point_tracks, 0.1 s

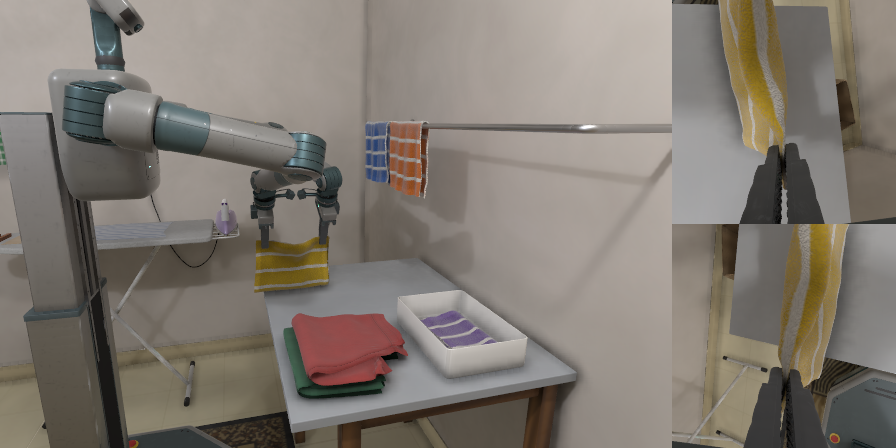R -246 67 1419, -11 77 62, 21 63 -75, 6. L -49 56 1466, -10 77 63, -22 -63 74, 6. Base. Camera 1392, 0 -97 -24
0: (263.8, 215.2, 1.344)
1: (263.5, 240.0, 1.428)
2: (264.2, 244.9, 1.409)
10: (324.1, 212.1, 1.391)
11: (320.5, 236.2, 1.476)
12: (321.9, 241.0, 1.457)
base: (0.000, 0.000, 0.000)

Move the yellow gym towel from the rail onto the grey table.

0: (264.2, 226.5, 1.323)
1: (264.1, 250.3, 1.410)
2: (264.7, 255.6, 1.391)
10: (325.8, 223.1, 1.371)
11: (322.0, 246.3, 1.458)
12: (323.4, 251.2, 1.440)
